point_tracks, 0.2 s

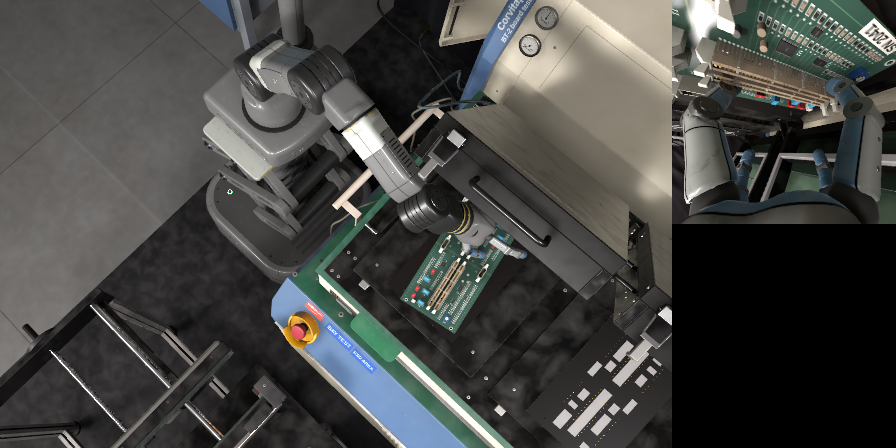R 313 12 1227, 74 17 66, 54 -72 -43, 113, tips 0 -63 123, 64 0 123, 0 63 123, -63 0 123. Camera 1658, 0 -28 -96
0: (462.1, 218.4, 1.148)
1: (478.3, 253.8, 1.255)
2: (524.0, 203.4, 1.198)
3: (0.000, -0.063, 0.123)
4: (0.064, 0.000, 0.123)
5: (0.000, 0.063, 0.123)
6: (-0.063, 0.000, 0.123)

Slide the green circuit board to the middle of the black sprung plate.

0: (466.0, 218.7, 1.148)
1: (480.9, 254.9, 1.255)
2: (529.0, 207.3, 1.197)
4: (0.061, 0.000, 0.124)
